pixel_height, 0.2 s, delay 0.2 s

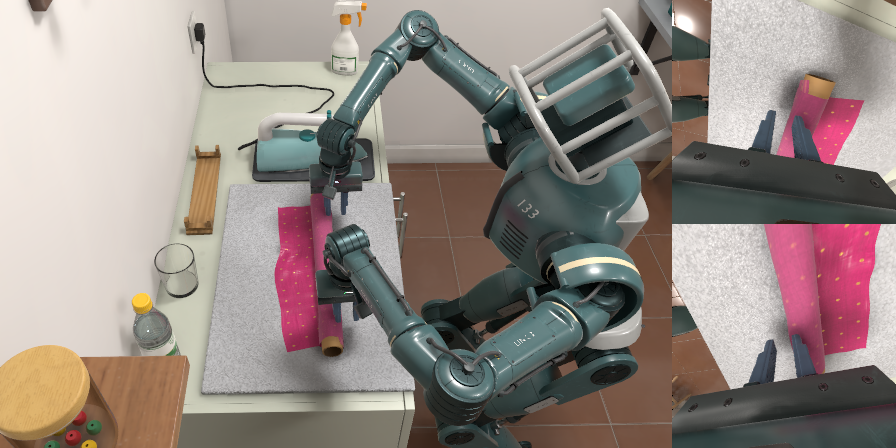R 6 1001 966, 1 100 0, -100 1 -8, 23. L 28 999 679, 2 100 1, -99 2 -10, 24. Base. Camera 1063, 0 74 68, 100 -1 0

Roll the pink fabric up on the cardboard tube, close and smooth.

R333209057500500500501 L344314061500500500501 B500500500
